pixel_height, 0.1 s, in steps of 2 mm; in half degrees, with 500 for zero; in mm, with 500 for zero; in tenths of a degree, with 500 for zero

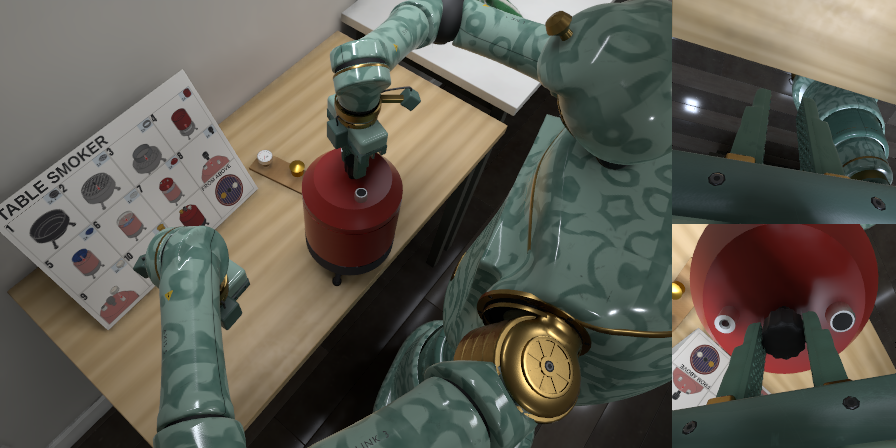R 36 701 542, -1 100 0, 48 0 -88, 30. L -166 739 266, 0 100 -1, 58 1 81, 22. Base. Camera 1812, 1 86 51, 100 -1 0

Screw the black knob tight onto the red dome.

R352162555500500500512 L220323537
